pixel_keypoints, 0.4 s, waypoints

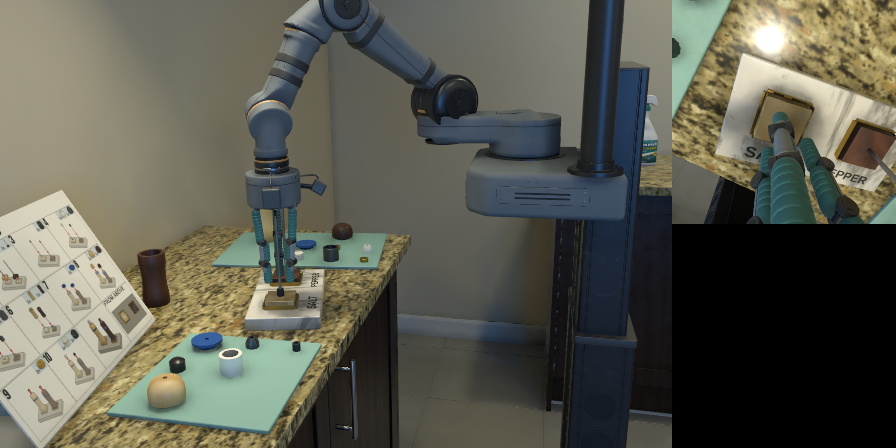R -109 94 1253, 4 96 27, -88 -9 46, 31. Base. Camera 512, -4 -96 -27

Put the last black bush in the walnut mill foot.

R436374465452472465427468468 B500500500
